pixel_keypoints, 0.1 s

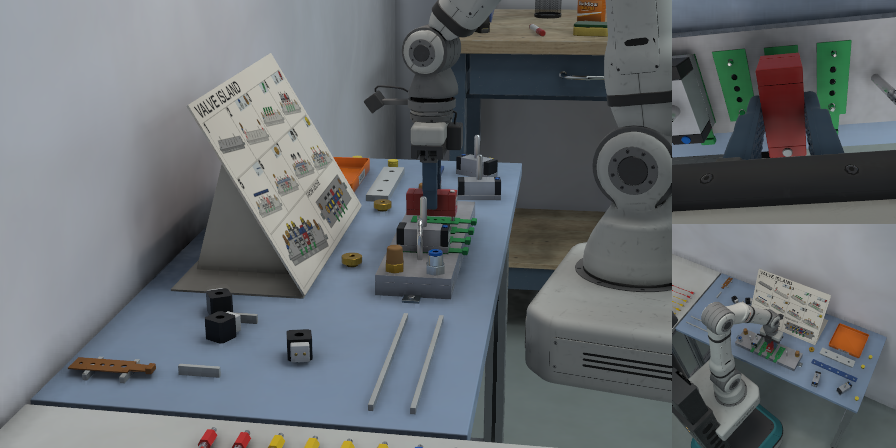R 144 -40 1686, 3 95 30, 21 -30 93, 29. Camera 566, -2 -95 -31

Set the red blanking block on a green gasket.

R595350501593469509595463493
